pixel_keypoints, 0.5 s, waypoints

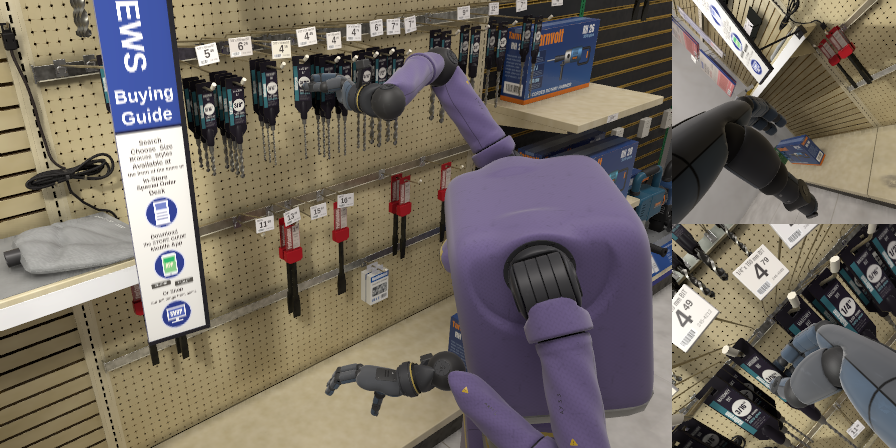R -60 -307 1315, -100 1 9, 8 -44 89, 0, tips 17 31 105, 26 47 107, 7 47 107. L 35 346 1180, -49 75 45, 86 50 11, 83, tips 17 11 104, 26 -92 107, 7 -92 107. Camera 1613, -2 -89 -45

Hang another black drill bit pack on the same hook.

R526290500470296493472289507t500491500i500512500m500512500 L549700501538776500495740500
